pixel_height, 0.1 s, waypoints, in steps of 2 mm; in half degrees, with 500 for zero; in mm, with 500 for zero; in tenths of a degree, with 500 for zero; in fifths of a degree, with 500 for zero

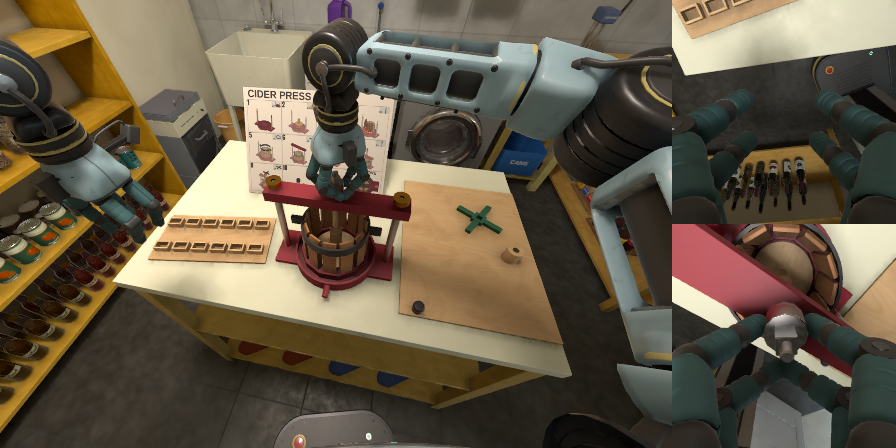R 6 332 363, 2 100 1, 92 -2 39, 23, tips 19 -19 130, 19 21 131, -19 5 125, -19 -5 125. L -324 316 268, 0 100 0, 94 0 -34, 43, tips 19 30 131, 19 -30 131, -19 -29 131, -19 29 131. Base. Head -4 50. Camera 1421, 0 77 64, 100 0 0

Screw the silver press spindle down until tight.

R331188545500578500486t500528486i500457473m500476483r500525483 L131222552500500500499t500500500i500500500m500500500r500499500 B500500500 E499500
